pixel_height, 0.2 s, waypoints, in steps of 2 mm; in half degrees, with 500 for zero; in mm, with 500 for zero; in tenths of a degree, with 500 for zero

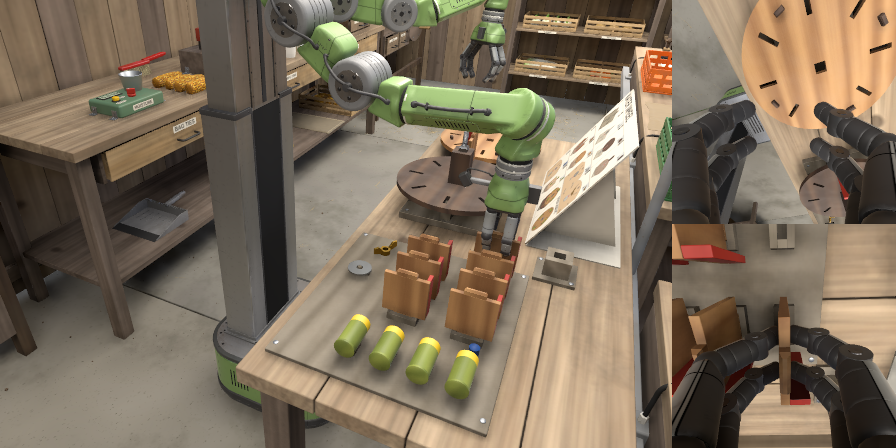R 313 524 800, 0 100 -1, 44 0 90, 1, tips 18 -8 146, 18 9 146, -18 9 146, -18 -8 145. L 429 387 1508, -10 99 -9, 69 0 -72, 50, tips 18 33 147, 18 -33 147, -18 -33 147, -18 33 147. Base. Camera 1414, 1 52 86, 100 -1 0

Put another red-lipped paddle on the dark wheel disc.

R497240449501500500499t500499501i500501501m500501501r500499501 L478075513500500499501t500500500i500501500m500500500r500500500 B500500500
